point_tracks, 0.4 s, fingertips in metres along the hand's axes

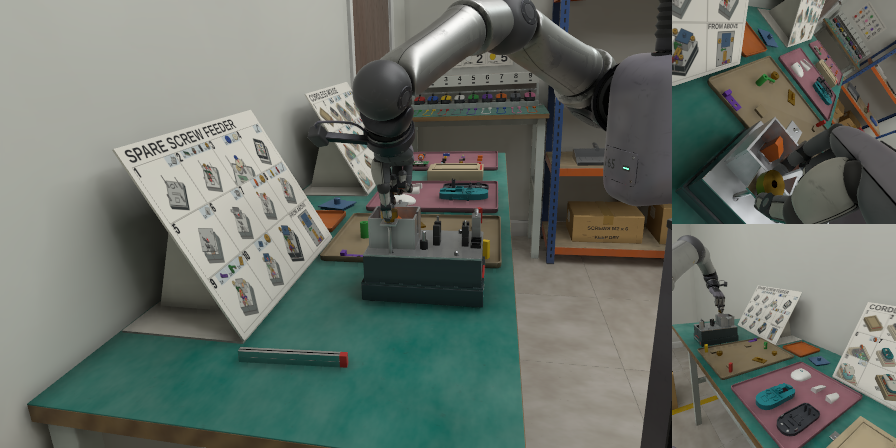R 77 -21 798, 5 95 30, 26 -31 91, 10, tips 13 23 104, 13 55 106, 6 37 53, -8 36 47. Base. Camera 369, -6 -95 -30
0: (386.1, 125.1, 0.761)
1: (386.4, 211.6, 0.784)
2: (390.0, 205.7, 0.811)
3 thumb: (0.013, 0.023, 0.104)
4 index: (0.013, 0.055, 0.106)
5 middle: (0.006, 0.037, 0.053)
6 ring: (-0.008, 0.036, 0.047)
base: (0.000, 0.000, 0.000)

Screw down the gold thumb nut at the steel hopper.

0: (384.8, 125.7, 0.762)
1: (385.4, 213.0, 0.780)
2: (389.9, 205.6, 0.815)
3 thumb: (0.013, 0.018, 0.104)
4 index: (0.012, 0.061, 0.106)
5 middle: (0.006, 0.037, 0.055)
6 ring: (-0.008, 0.036, 0.048)
